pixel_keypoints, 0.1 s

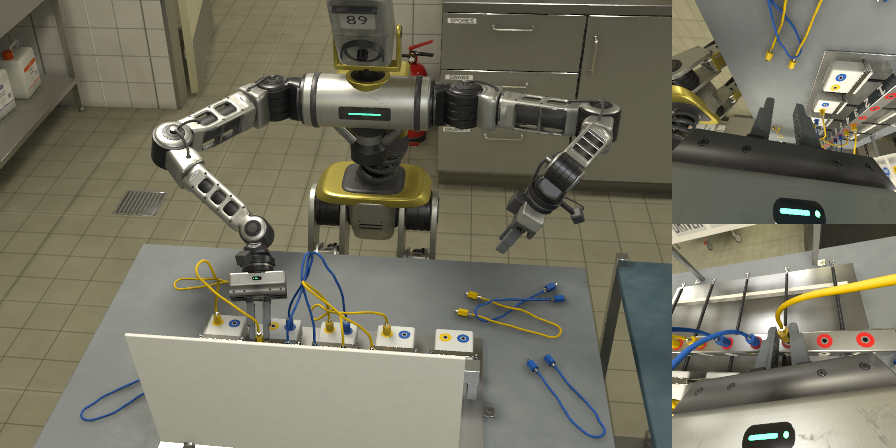R -149 215 1660, 5 95 -32, -100 5 -1, 15. L 345 36 1744, -42 65 64, -33 55 -77, 28. Base. Camera 1240, -4 -82 -57

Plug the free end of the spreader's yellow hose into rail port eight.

R422576501428664501417665501 L699467500 B500500500
